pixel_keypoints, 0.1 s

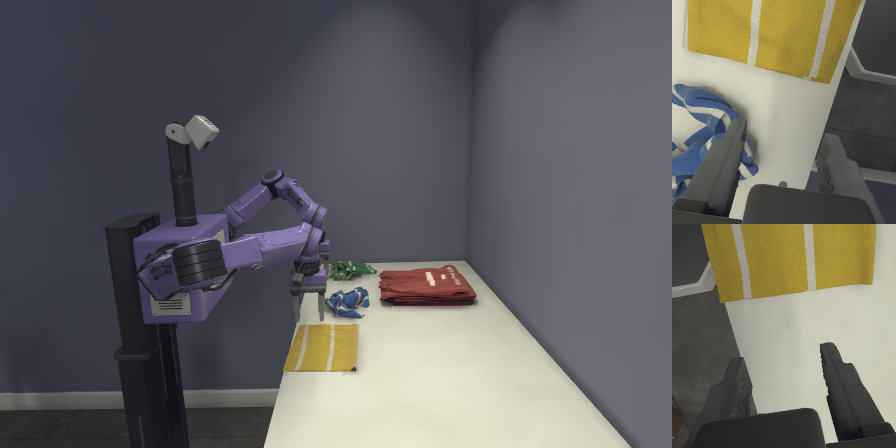R -70 244 1178, 3 98 21, 100 -3 -2, 53. L -65 178 1489, 3 98 21, -100 2 2, 55. Base. Camera 1456, -3 -98 -21

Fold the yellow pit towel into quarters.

R479568518467632513495628521 L476528500467580496489578503 B500500500
